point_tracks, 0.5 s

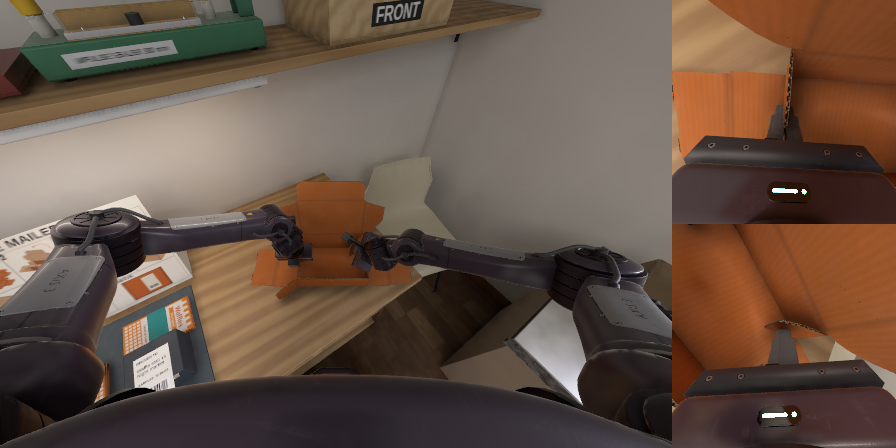R 73 88 767, -21 6 98, 40 -91 14, 0. L -127 121 784, 0 36 93, 100 0 0, 2. Base. Head 0 52. Camera 707, 0 -62 -78
0: (369.0, 251.0, 0.650)
1: (355.2, 251.5, 0.765)
2: (357.4, 246.1, 0.768)
10: (292.5, 248.8, 0.673)
11: (301.9, 257.5, 0.784)
12: (295.5, 257.5, 0.784)
base: (0.000, 0.000, 0.000)
head: (-0.001, 0.900)

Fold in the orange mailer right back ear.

0: (359.2, 249.6, 0.665)
1: (349.3, 248.0, 0.783)
2: (351.6, 242.8, 0.784)
10: (292.5, 251.6, 0.679)
11: (301.4, 260.3, 0.791)
12: (295.7, 260.3, 0.791)
